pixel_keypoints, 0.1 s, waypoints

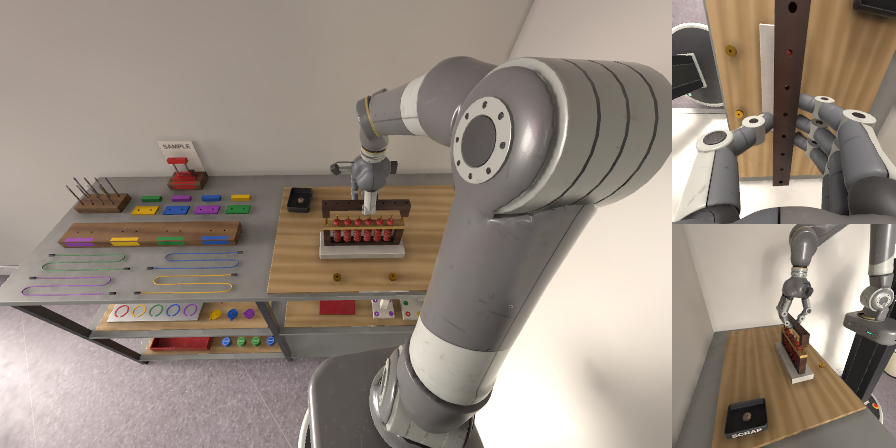R 88 -60 769, 0 60 80, -2 -80 60, 24, tips 0 -24 174, 30 23 177, 0 23 177, -30 23 177. Base. Camera 774, 0 -65 -76

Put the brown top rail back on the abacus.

R533423501529475506528463496t500523489i500485495m500485495r500485495 B500500500
